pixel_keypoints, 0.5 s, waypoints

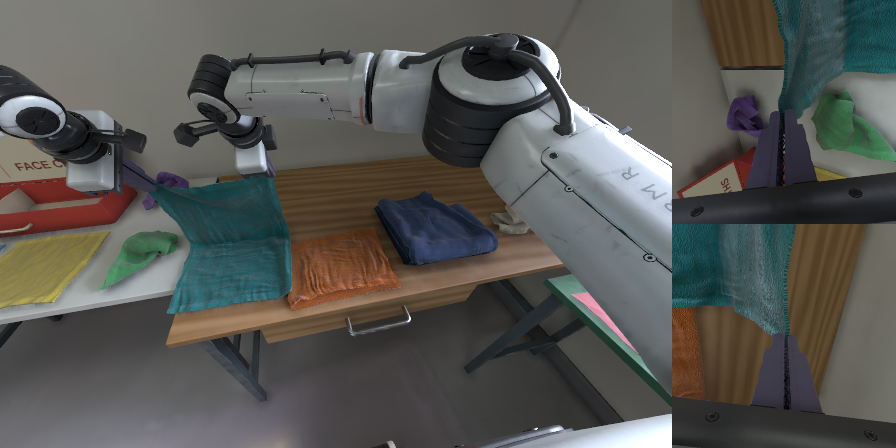R -163 -129 547, -5 17 98, -16 -97 16, 2. L -426 -89 506, -21 19 96, 16 97 -16, 3. Base. Head -12 42. Camera 1289, 0 -74 -67

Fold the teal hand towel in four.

R418390499434429501433421499 L273410500313455499313437501 B500500500 E501500
